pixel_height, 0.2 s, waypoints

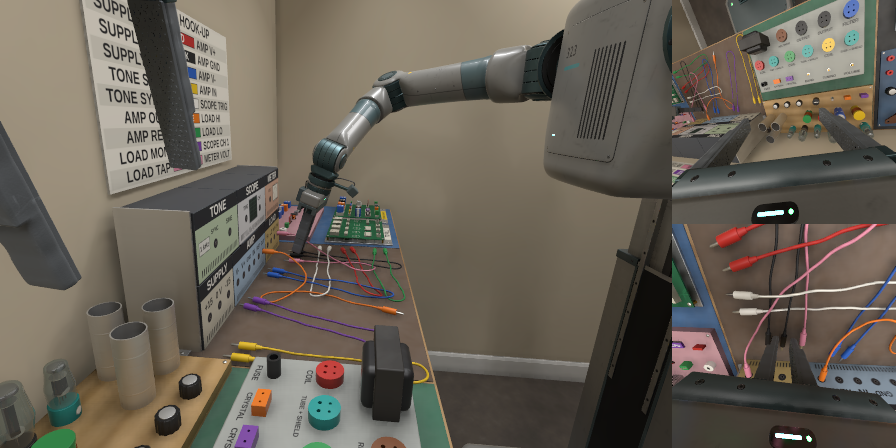R -90 333 922, -30 95 7, -21 0 -98, 21. L -136 54 237, 0 94 33, -16 33 -93, 128. Base. Camera 367, 1 28 96, 100 -3 0

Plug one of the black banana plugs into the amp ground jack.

R297251018500500500500 L130195314 B500500500
